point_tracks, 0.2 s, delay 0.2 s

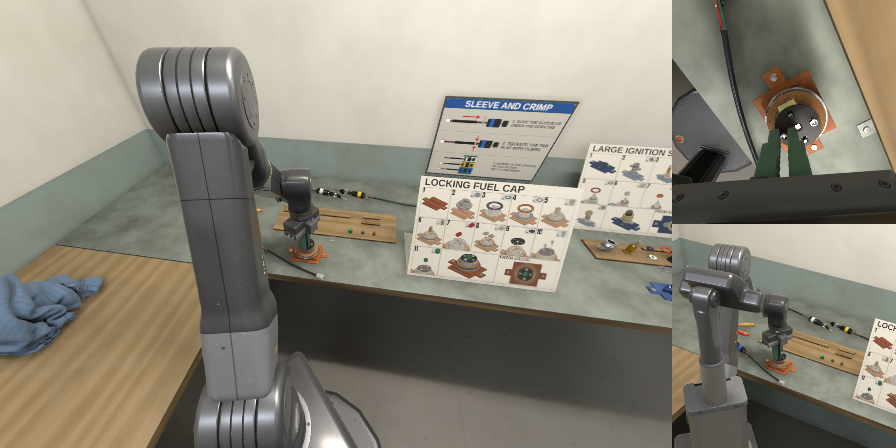R -98 64 801, 0 75 66, 56 -55 62, 8. Camera 643, 0 -75 -67
0: (300.6, 214.0, 0.721)
1: (301.0, 246.0, 0.792)
2: (306.6, 240.7, 0.809)

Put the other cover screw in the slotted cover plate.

0: (300.4, 214.3, 0.721)
1: (297.2, 244.9, 0.796)
2: (310.5, 242.1, 0.805)
